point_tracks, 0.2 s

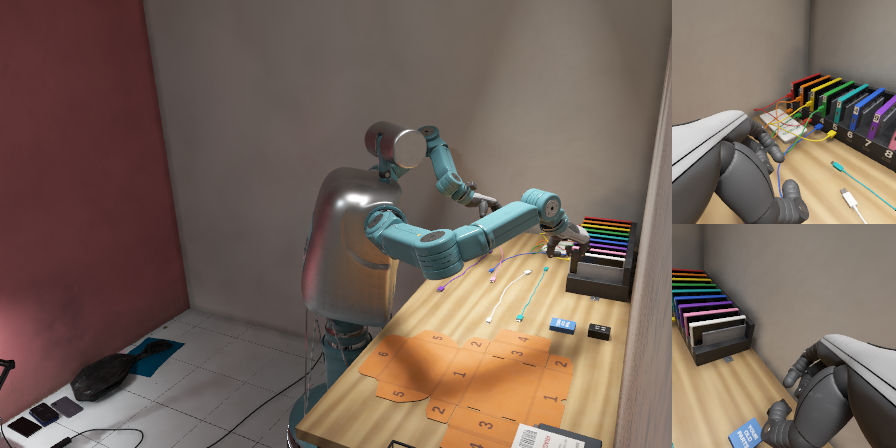R 588 87 1404, 5 74 67, 100 -3 -3, 11, tips 17 28 106, 18 66 108, 6 43 74. L 554 4 1859, 43 88 -18, -77 26 -58, 14, tips 17 -26 106, 17 -67 108, 6 -43 74. Base. Camera 804, -5 -94 -34
0: (575.2, 222.0, 1.324)
1: (557.6, 257.0, 1.405)
2: (569.8, 256.6, 1.404)
3: (0.017, 0.028, 0.106)
4: (0.018, 0.066, 0.108)
5: (0.006, 0.043, 0.074)
10: (480.9, 193.3, 1.881)
11: (494.8, 225.5, 1.849)
12: (500.8, 222.9, 1.869)
13: (0.017, -0.026, 0.106)
14: (0.017, -0.067, 0.108)
15: (0.006, -0.043, 0.074)
base: (0.000, 0.000, 0.000)

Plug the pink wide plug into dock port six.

0: (574.9, 221.9, 1.324)
1: (557.3, 256.9, 1.405)
2: (569.7, 256.5, 1.404)
10: (484.3, 198.2, 1.881)
11: (493.3, 231.3, 1.842)
12: (501.4, 229.4, 1.855)
15: (0.006, -0.043, 0.075)
